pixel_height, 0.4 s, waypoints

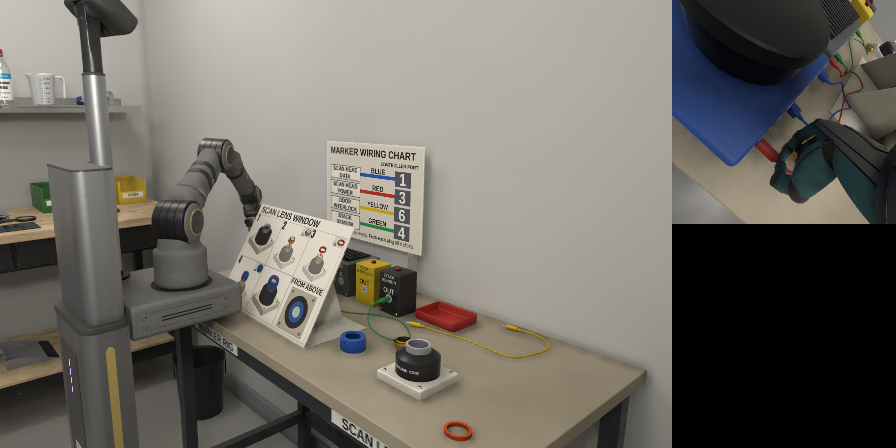R -263 490 1749, -25 92 30, 57 39 -72, 0, tips 14 32 91, 16 44 93, 5 39 52. Base. Camera 531, 0 21 98, 100 0 0

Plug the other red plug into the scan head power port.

R259257042500500500500t502511494i502488492m500500500 B500500500
